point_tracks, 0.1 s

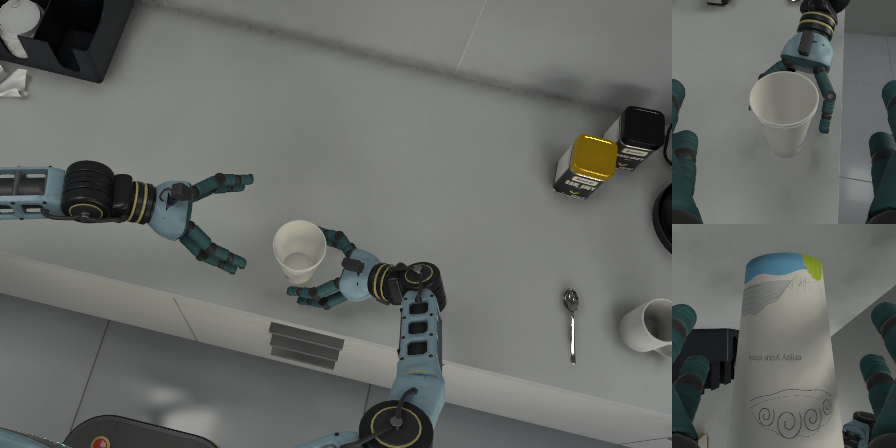R -40 74 1276, -80 -14 58, -39 85 -34, 103, tips 19 -59 131, 19 59 131, -19 60 131, -19 -59 131. L -151 -2 1106, 87 19 45, -5 95 -31, 112, tips 19 66 131, 19 -66 131, -19 -67 131, -19 66 131. Camera 1283, 7 -34 -94
0: (369.2, 277.4, 1.207)
1: (326.3, 235.1, 1.298)
2: (298.1, 296.1, 1.255)
3: (0.019, -0.059, 0.131)
4: (0.019, 0.059, 0.131)
5: (-0.019, 0.060, 0.131)
6: (-0.019, -0.059, 0.131)
10: (158.6, 205.9, 1.053)
11: (231.9, 263.8, 1.086)
12: (239.9, 181.7, 1.127)
13: (0.019, 0.066, 0.131)
14: (0.019, -0.066, 0.131)
15: (-0.019, -0.067, 0.131)
16: (-0.019, 0.066, 0.131)

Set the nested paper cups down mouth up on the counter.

0: (400.0, 287.4, 1.188)
1: (354.2, 243.7, 1.279)
2: (326.5, 306.2, 1.236)
3: (0.019, -0.060, 0.131)
4: (0.019, 0.060, 0.131)
10: (158.7, 206.0, 1.052)
11: (232.1, 263.9, 1.085)
12: (240.0, 181.8, 1.127)
13: (0.019, 0.065, 0.131)
